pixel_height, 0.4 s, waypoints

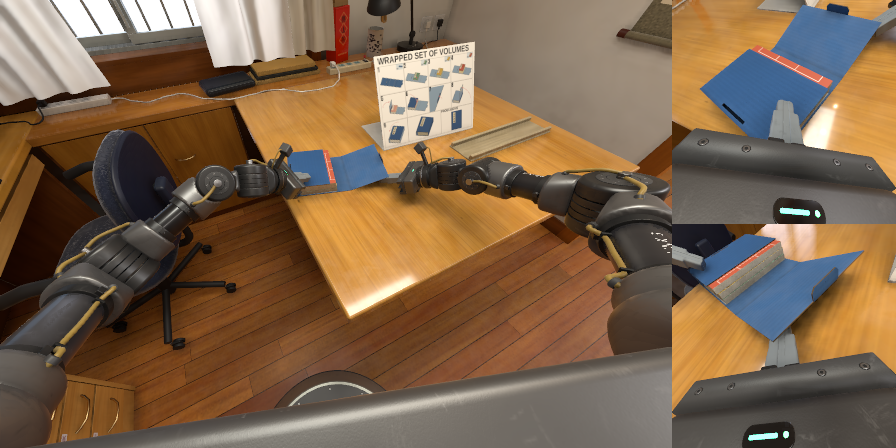R 154 526 615, -77 45 45, 50 0 86, 0. L -93 489 578, 49 53 69, 64 32 -70, 0. Base. Camera 543, 0 78 63, 100 0 0

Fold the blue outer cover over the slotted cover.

R365170052499502498500 L305178046498500501500 B500500500
